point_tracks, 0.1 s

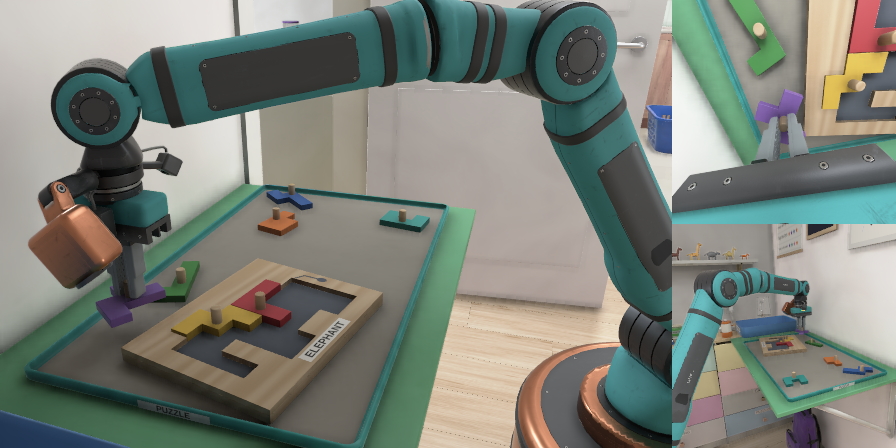R -254 75 696, -1 92 40, 95 13 -29, 12. Camera 416, 0 -92 -40
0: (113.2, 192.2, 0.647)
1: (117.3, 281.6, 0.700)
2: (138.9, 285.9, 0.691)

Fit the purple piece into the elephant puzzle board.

0: (130.3, 173.3, 0.632)
1: (138.2, 266.6, 0.684)
2: (150.3, 270.6, 0.675)
